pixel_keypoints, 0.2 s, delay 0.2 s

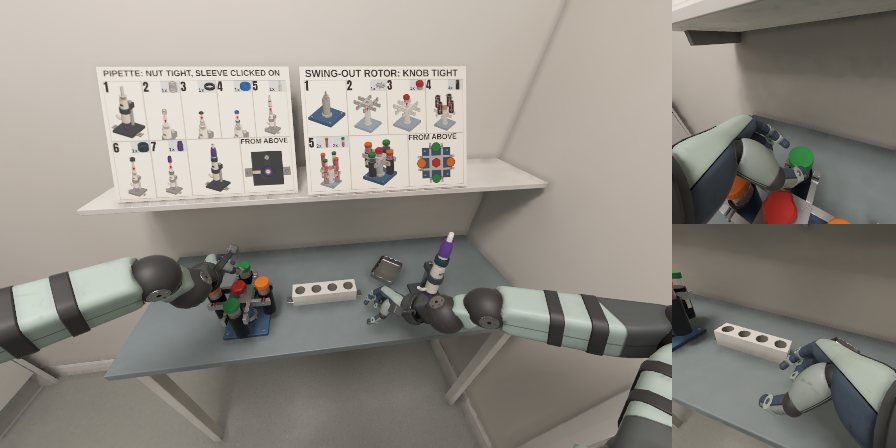R 85 226 583, -65 64 42, -3 -57 82, 27, tips 12 12 105, 13 66 105, 5 36 62, -8 34 55. L -267 114 602, 39 25 88, 82 34 -46, 20, tips 13 -17 104, 13 -62 105, 5 -37 53, -8 -36 47. Base. Head -12 35. Camera 612, 0 -82 -58

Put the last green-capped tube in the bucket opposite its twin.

R567592498533642493530614504t500499500i500500500m500500500r500500500 L320541361381568351375552377t500505500i500496500m500501508r500502506 E500501
